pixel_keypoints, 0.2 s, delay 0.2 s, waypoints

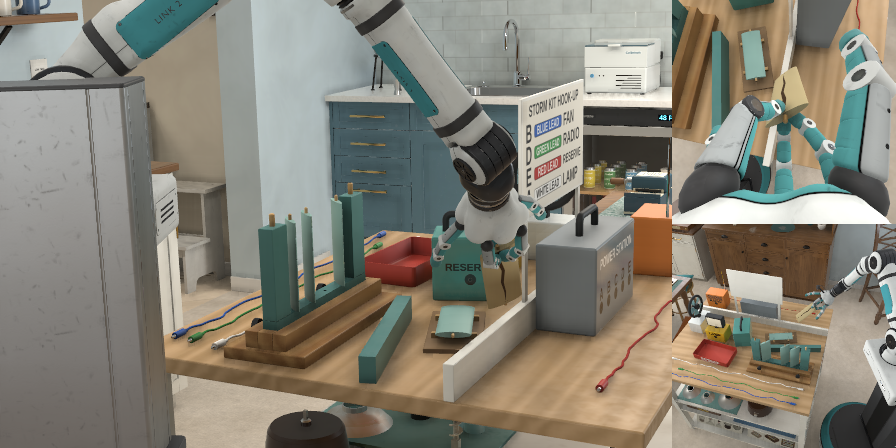R 248 42 1678, 19 55 81, 37 73 -58, 7, tips 0 -11 146, 89 -29 145, 7 10 146, -7 9 146, -89 -29 145. Base. Camera 620, -4 -98 -21

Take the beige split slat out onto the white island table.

R681527476684568480687586484t500516490i500500500m493488492r507489492l500500500 B501500500
